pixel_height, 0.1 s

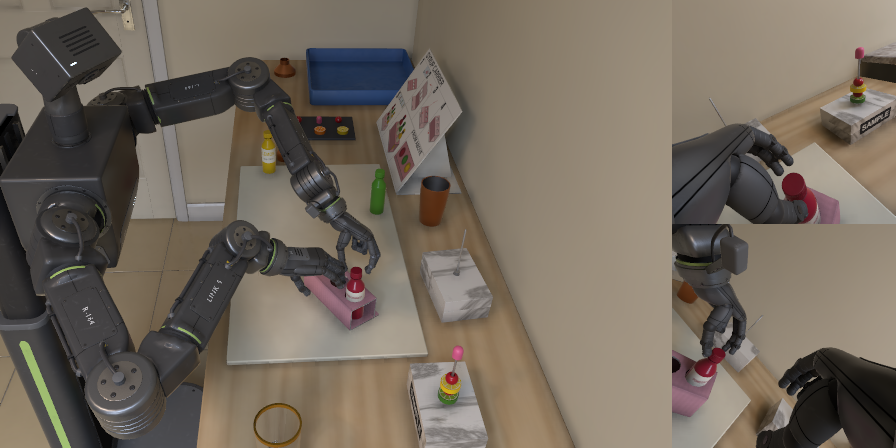R 0 790 831, 35 93 7, 90 -35 26, 47, tips 12 9 105, 17 69 105, 4 69 105, -11 70 102, -23 72 92. L 72 859 957, 1 90 -44, -100 3 4, 35, tips 12 -15 104, 21 -64 105, 5 -62 105, -8 -35 48, -19 -35 44. Base. Camera 1009, 2 61 79, 100 -3 0

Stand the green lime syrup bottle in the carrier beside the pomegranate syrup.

R320283219500500500499t500500500i500500500m500500500r500500500l500500500 L358250177500500500505t500504500i499496500m501494500r500501504l501502505 B500500500
